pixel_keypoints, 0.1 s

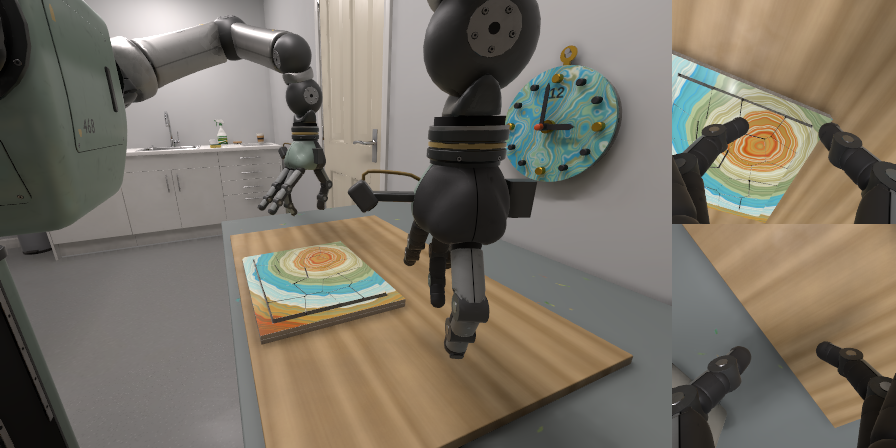R 108 87 297, 2 95 32, 10 -32 94, 54, tips 0 -37 145, 23 101 130, 0 35 147, -23 99 132. L -66 -42 702, 0 95 30, 77 -19 61, 58, tips 0 38 145, 23 -102 129, 0 -37 147, -23 -102 129. Base. Camera 305, -2 -95 -31

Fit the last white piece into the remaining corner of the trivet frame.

R621452501618670493599598507t500499500i500502499m500500500r500503497 L458390572474460573446468567t500500500i500500500m500500500r500500500 B500500500
